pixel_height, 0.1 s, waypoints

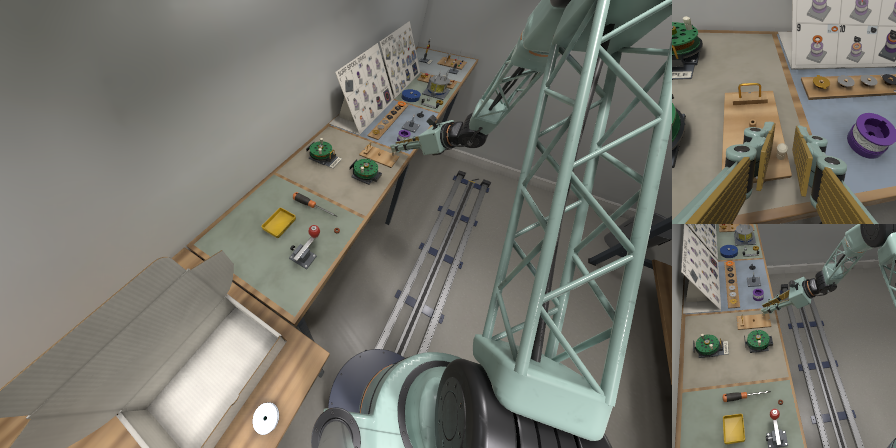R 281 658 898, -53 61 59, 75 0 66, 25. Base. Camera 725, 0 82 58, 100 0 0

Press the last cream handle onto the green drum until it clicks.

R397145068500500500500 B500500500
